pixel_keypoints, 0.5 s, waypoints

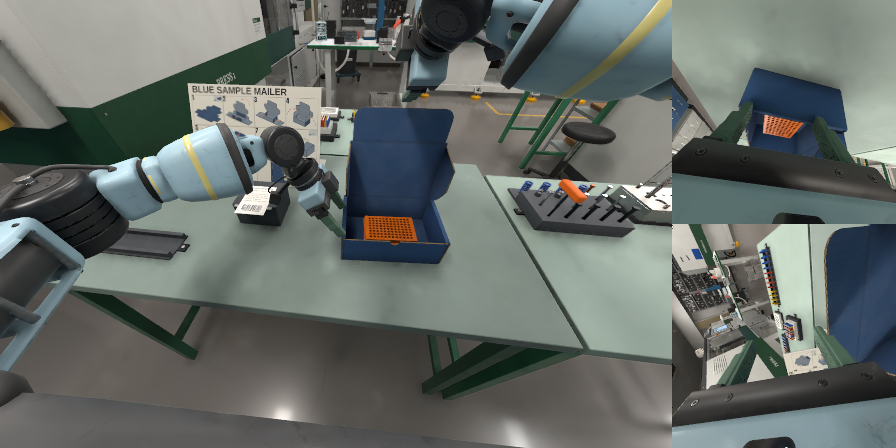R 142 -290 425, 4 -24 97, -2 97 24, 80. L 10 -16 534, 53 61 59, 4 -71 70, 84. Base. Head 5 46. Camera 461, 0 -70 -72

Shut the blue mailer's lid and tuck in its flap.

R597220521576228516570316515 L476445529504477522503519536 B500500500
